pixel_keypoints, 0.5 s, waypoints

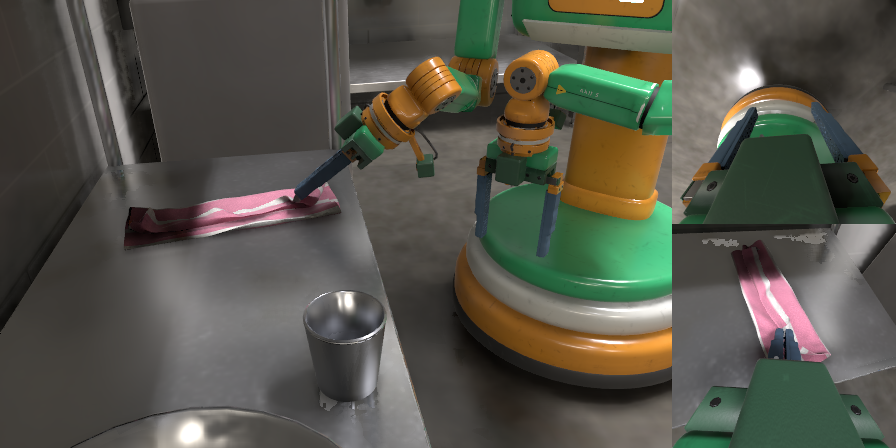R -44 -50 803, -72 52 46, 19 -49 85, 2. L 246 19 798, 4 87 49, -77 -28 57, 80. Camera 682, -4 -87 -49

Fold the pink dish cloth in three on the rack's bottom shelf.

R534385505469464501473451506 L683401500
